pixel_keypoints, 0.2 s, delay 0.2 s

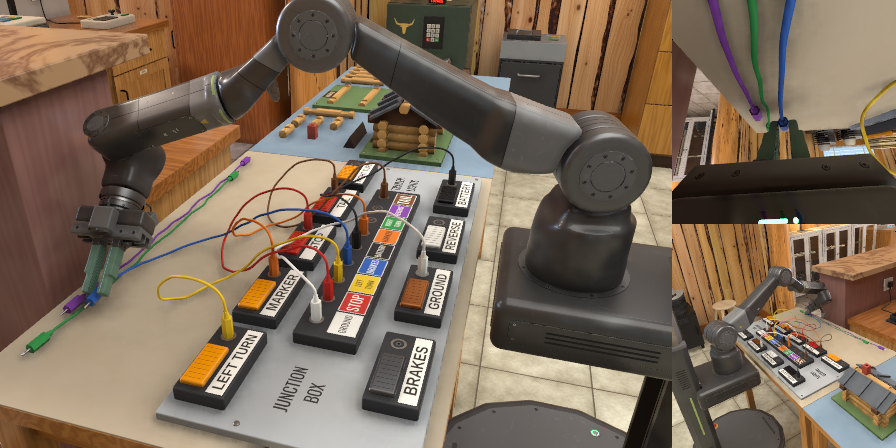R -357 94 889, -14 92 -36, 98 8 -15, 13. Base. Camera 532, 0 -89 -46

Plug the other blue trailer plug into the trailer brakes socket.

R299406426274524446288528450 B500500500
